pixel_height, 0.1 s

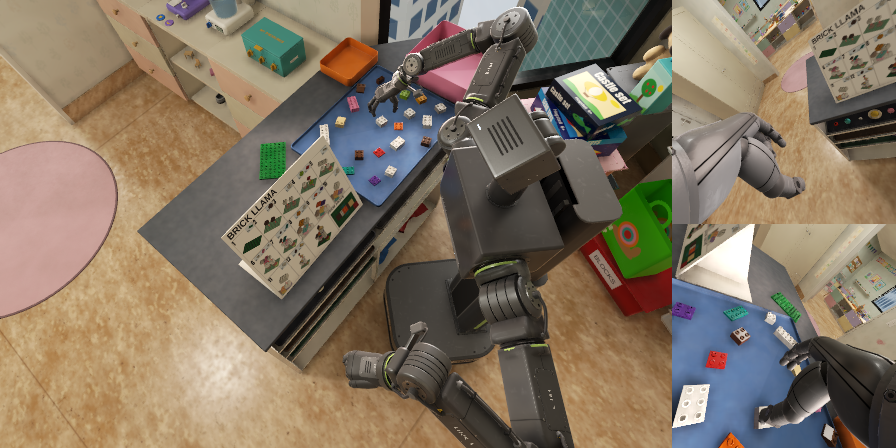R 110 1034 954, 0 100 0, -99 0 -11, 61, tips 13 2 104, 20 74 105, 5 77 105, -8 34 56, -18 33 50. L 9 827 90, 0 100 0, 99 0 -17, 30, tips 13 -10 104, 12 -69 105, 5 -37 63, -8 -34 55, -17 -32 50. Base. Camera 1157, -5 89 45, 100 6 0

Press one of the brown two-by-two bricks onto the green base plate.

R368128099500511501494t500505500i500498500m500496500r500500500l500500500 L362365330500500500501t499500501i500500500m500500500r500500499l500500500 B500500500
